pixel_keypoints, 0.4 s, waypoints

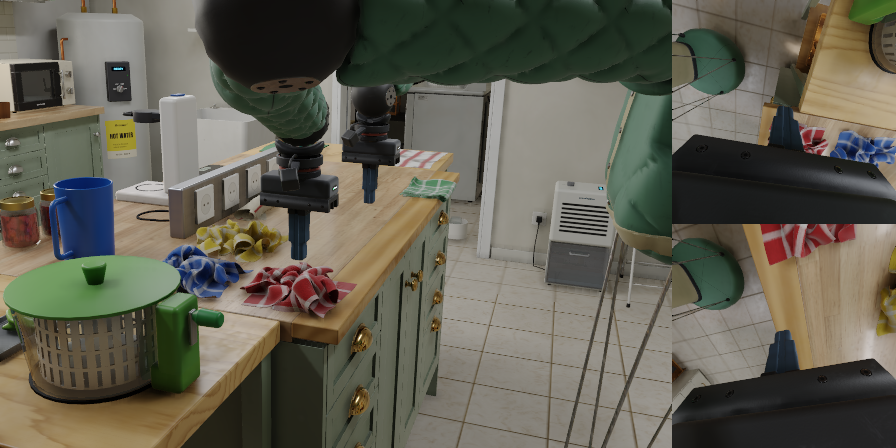R 69 -56 1371, -2 96 28, -94 -11 32, 0. L -57 42 1028, -2 96 28, -94 -12 31, 0. Base. Camera 1400, 2 -96 -28

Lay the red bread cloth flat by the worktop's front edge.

R516462447 L487494617480592613491594614 B500500500
